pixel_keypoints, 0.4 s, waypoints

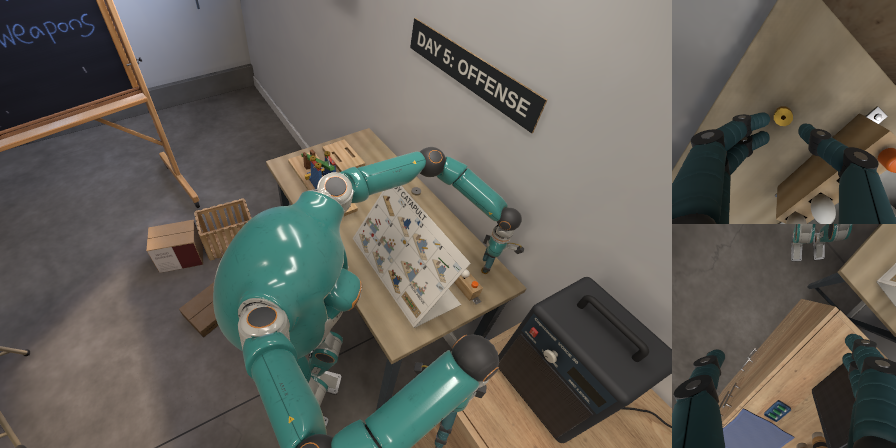R 226 371 825, 0 66 75, 33 -71 62, 126, tips 0 -75 146, 12 74 147, -12 74 147. L 533 141 1416, -1 66 75, -44 67 -60, 31, tips 0 25 146, 12 -23 146, -12 -23 147. Base. Camera 1204, -1 -66 -75

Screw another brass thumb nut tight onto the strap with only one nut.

R621735500m500500500 L657536516645576513649557517t500500500i500500500m500500500 B500500500
